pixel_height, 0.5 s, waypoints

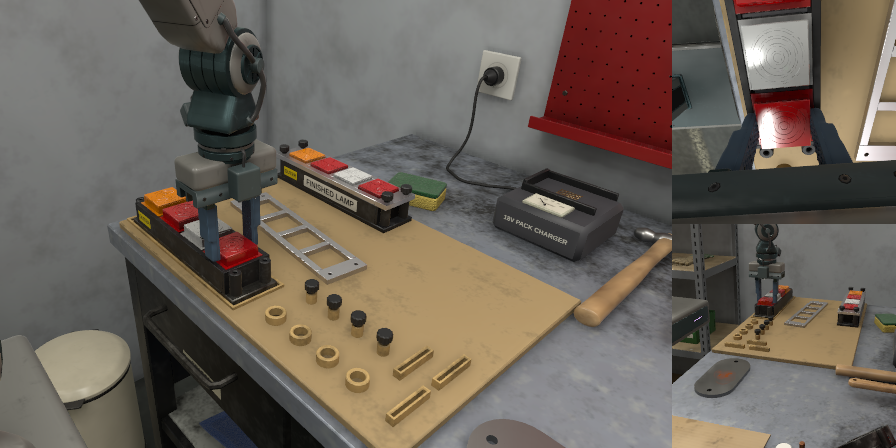R -113 348 581, 1 100 0, 73 0 68, 45. Base. Camera 415, 2 48 88, 100 -5 0

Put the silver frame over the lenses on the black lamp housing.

R231242067500500500515 B500500500
